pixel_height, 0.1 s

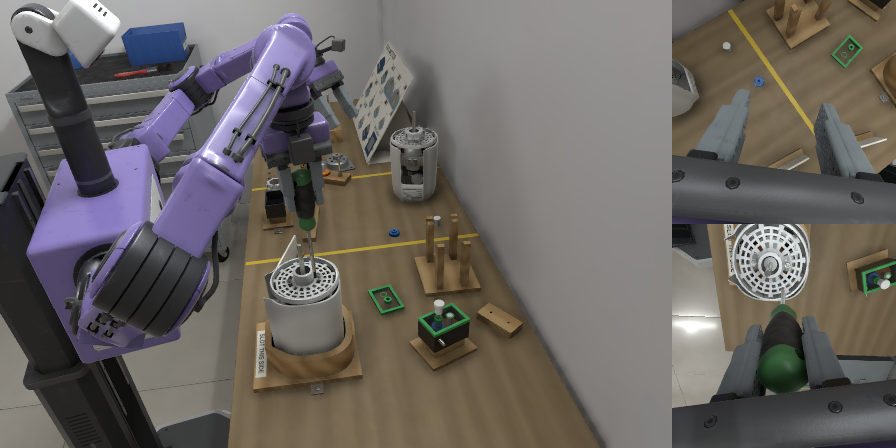R -85 400 685, 1 100 0, 95 -1 32, 33. L -25 448 1111, 45 82 -35, -62 1 -78, 58. Base. Camera 763, -5 55 83, 100 9 0

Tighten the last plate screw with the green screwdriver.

R309191362500424500467 L341117315
